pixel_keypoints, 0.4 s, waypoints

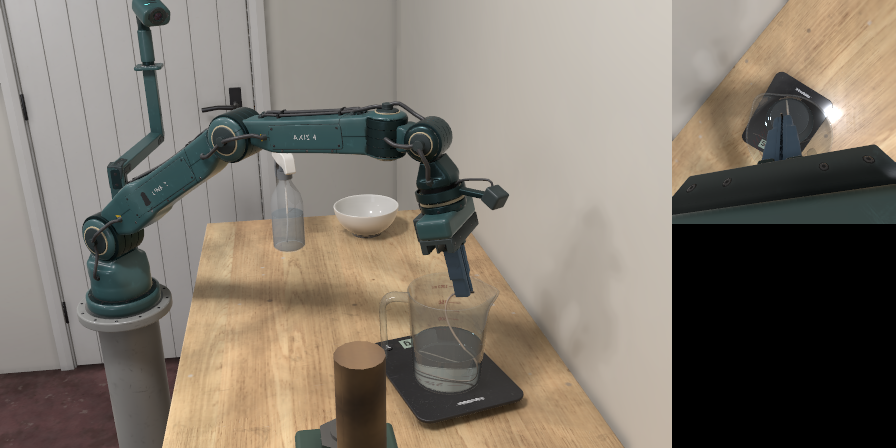R 181 90 1013, 26 93 25, -46 35 -82, 1. Camera 641, -3 -93 -37

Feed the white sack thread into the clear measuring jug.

R611524515622633519619642522
